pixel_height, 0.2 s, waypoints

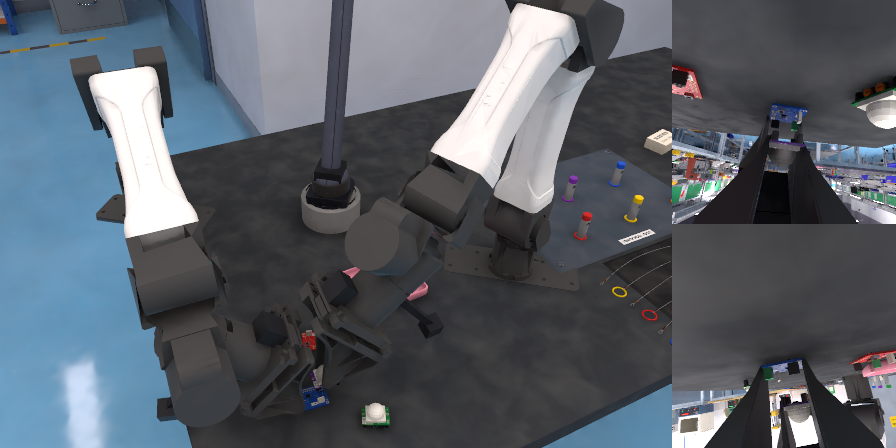R -53 577 392, 71 67 21, -29 0 96, 29. L -10 550 408, -69 68 -26, 31 -5 -95, 23. Camera 590, 0 62 78, 100 0 0

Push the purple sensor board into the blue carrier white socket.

R291397013500500500496 L326373039500500501490
